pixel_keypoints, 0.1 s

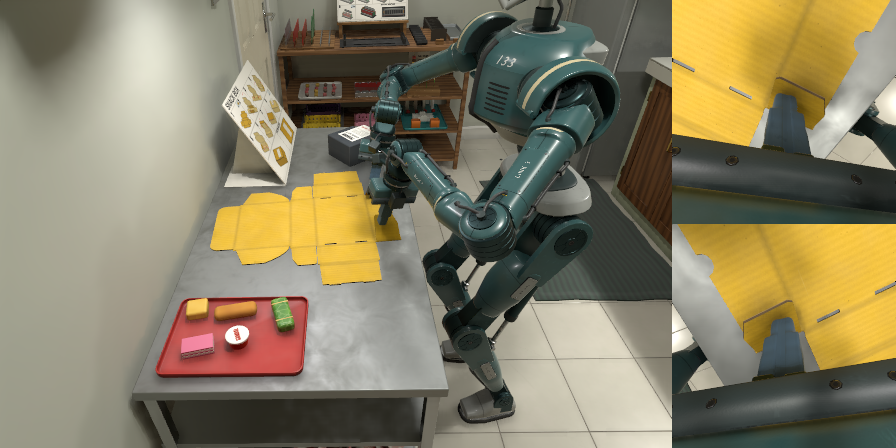R 105 -112 1317, -15 89 44, -98 -18 3, 0. L 118 -12 1175, -18 71 68, 95 -5 31, 0. Base. Camera 1533, -4 -81 -58

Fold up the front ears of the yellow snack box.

R532363498527424502520422502 L547429471539487470531488470 B500500500
